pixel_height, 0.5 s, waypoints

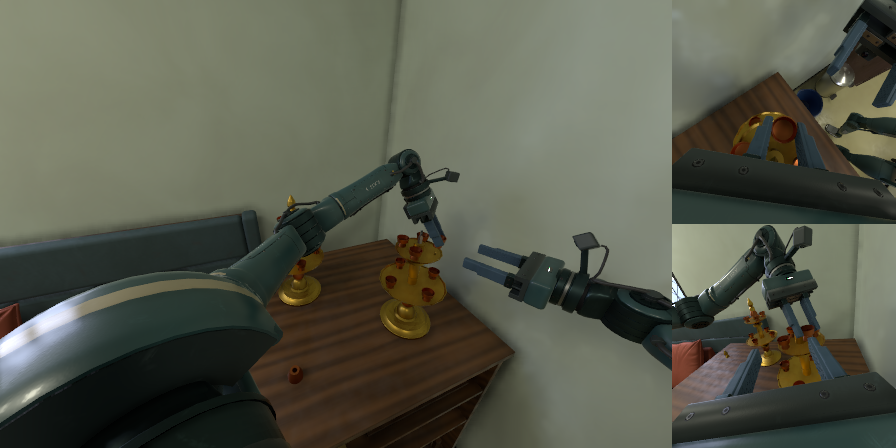R 296 276 382, -64 7 77, 77 0 64, 65. L 264 297 493, 48 84 -27, -47 -1 -88, 31. Base. Head 49 27. Camera 618, 0 46 89, 100 0 0

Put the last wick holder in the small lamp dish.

R477256343 L436243305500500500469 B500500500
